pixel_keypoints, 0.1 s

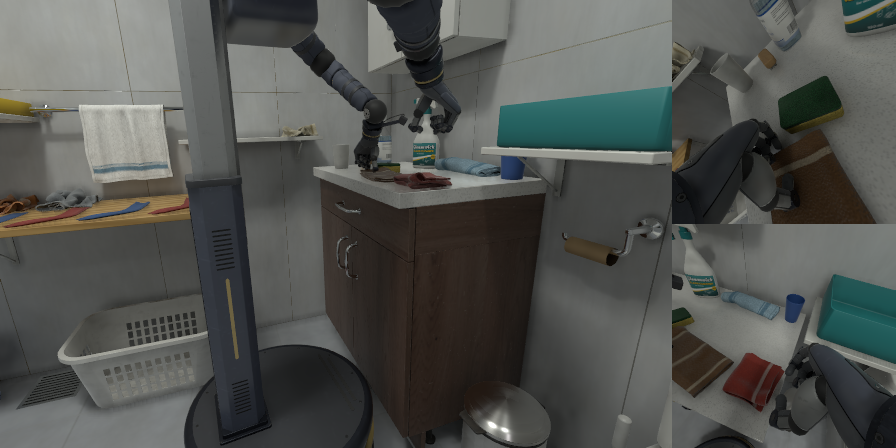R 217 -212 790, -18 78 60, 94 -3 33, 18, tips 17 24 106, 17 70 108, 7 43 74, -10 41 66, -22 39 60. L 125 -178 1173, 5 98 17, 22 16 -96, 25, tips 17 -19 106, 17 -74 108, 7 -43 74, -10 -40 66, -22 -39 59. Base. Camera 1000, -3 -97 -26

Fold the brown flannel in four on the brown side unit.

R608289500t500500500i500500500m500500499r500500500l500500500 L533374501537426497532426505t500500500i500500500m500500499r500500500l501500500
